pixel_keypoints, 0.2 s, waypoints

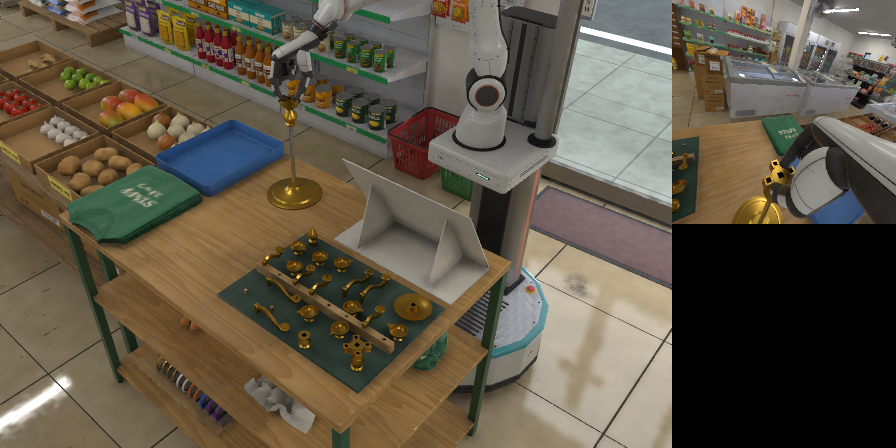R -137 -381 1935, -2 96 29, -100 0 -8, 13, tips 22 44 176, 22 94 177, 9 64 89, -15 61 79, -31 59 72. Base. Camera 2041, -1 -79 -61

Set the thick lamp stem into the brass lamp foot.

R453252504457313503450313504t502518495i502484496m500500500r500501500l501500500 B500500500
